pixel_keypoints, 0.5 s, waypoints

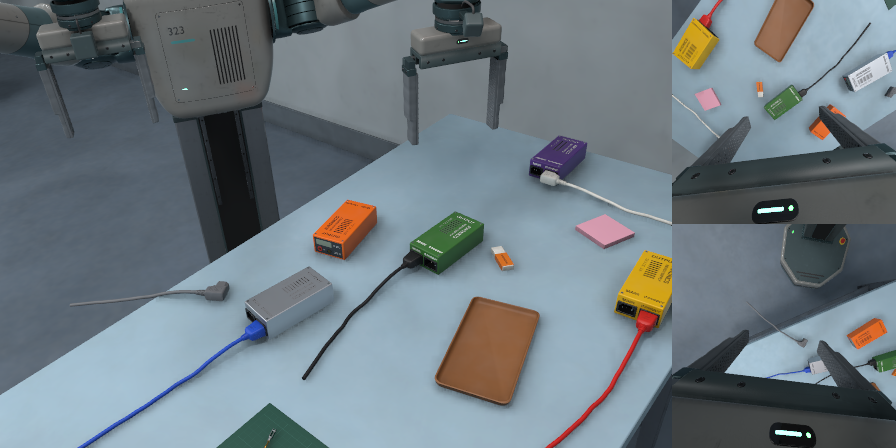R -376 -172 1053, 8 82 57, 96 -21 16, 128. L 192 -158 1029, 8 82 57, -96 21 -17, 128. Base. Camera 748, -8 -82 -56

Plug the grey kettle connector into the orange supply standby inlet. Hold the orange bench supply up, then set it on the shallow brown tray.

R255240503231356502321332502 L616246502572365501656340501 B526501488
